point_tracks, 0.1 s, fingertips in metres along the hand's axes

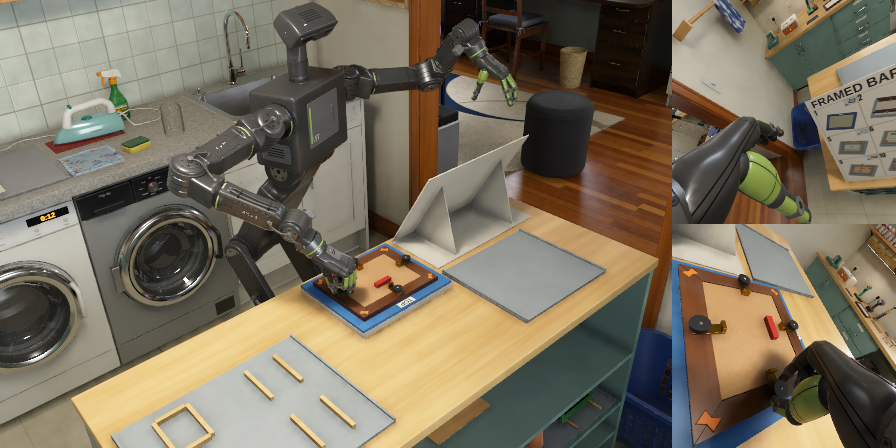R 14 168 1694, 5 86 50, 99 3 -14, 9, tips 15 30 124, 15 64 126, 6 44 73, -10 40 65, -21 39 59. L 486 -386 2054, 5 86 50, -85 -22 48, 96, tips 15 12 123, 21 -106 124, 4 -106 125, -13 -107 122, -28 -104 102. Base. Camera 1061, -6 -86 -50
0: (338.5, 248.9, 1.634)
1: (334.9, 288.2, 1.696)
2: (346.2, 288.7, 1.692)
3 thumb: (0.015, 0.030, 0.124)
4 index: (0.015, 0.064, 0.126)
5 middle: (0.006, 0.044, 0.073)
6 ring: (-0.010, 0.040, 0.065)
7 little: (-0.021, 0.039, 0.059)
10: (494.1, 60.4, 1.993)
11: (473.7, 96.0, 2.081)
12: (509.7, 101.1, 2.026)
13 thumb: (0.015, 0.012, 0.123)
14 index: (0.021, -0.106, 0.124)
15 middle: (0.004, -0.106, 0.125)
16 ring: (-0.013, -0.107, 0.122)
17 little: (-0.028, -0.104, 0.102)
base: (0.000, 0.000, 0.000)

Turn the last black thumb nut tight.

0: (338.5, 249.1, 1.633)
1: (336.9, 287.9, 1.697)
2: (344.2, 289.3, 1.690)
3 thumb: (0.016, 0.041, 0.121)
4 index: (0.017, 0.050, 0.121)
5 middle: (0.006, 0.043, 0.071)
6 ring: (-0.010, 0.040, 0.062)
7 little: (-0.020, 0.039, 0.056)
base: (0.000, 0.000, -0.001)
